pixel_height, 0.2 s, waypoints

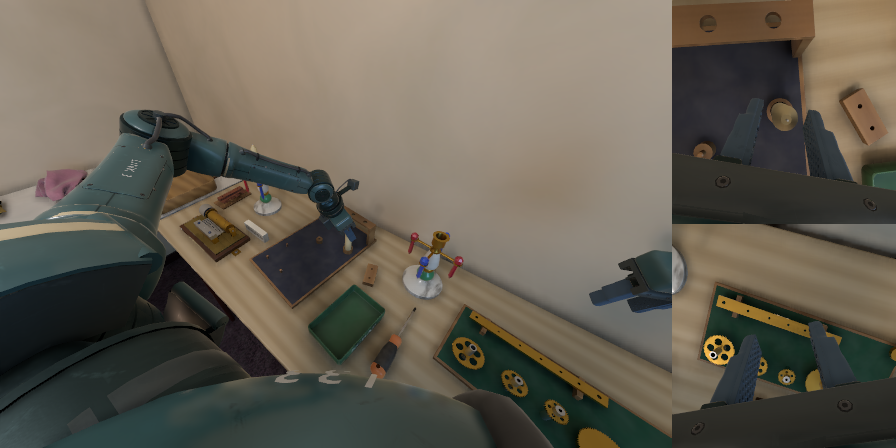R 456 337 189, 6 97 25, 98 0 -22, 44. L 36 481 497, 36 91 20, 46 2 -89, 37. Base. Head 32 42. Camera 577, 0 67 74, 100 0 0

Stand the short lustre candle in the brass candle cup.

R619300240 L348235079500500500500 B500500500
